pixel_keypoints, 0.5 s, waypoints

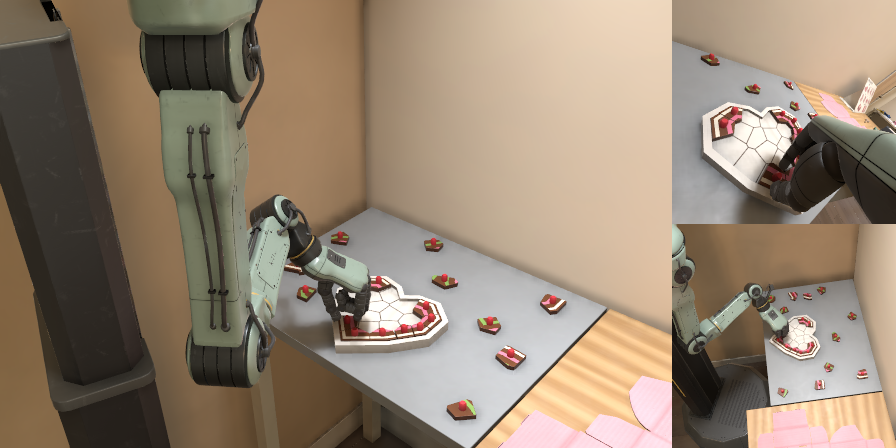R 21 177 1390, 4 86 52, 100 0 -8, 10, tips 19 36 149, 21 78 151, 8 53 84, -13 48 77. Camera 1719, -4 -85 -52

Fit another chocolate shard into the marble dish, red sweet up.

R495534504491610502502608506t500499500i500500500m500499505r500500502
